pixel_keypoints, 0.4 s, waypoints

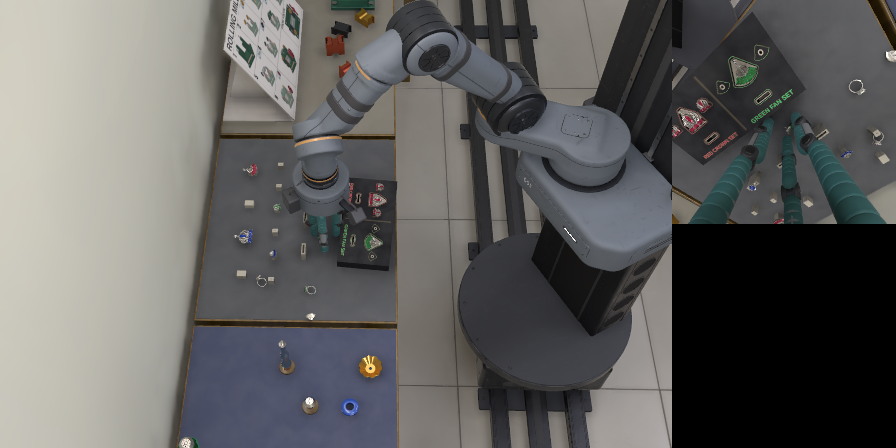R -22 22 1572, 3 54 84, -3 84 -54, 33. Base. Camera 1345, -3 -54 -84

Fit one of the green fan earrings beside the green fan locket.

R486449483487487484488519485 B500500500
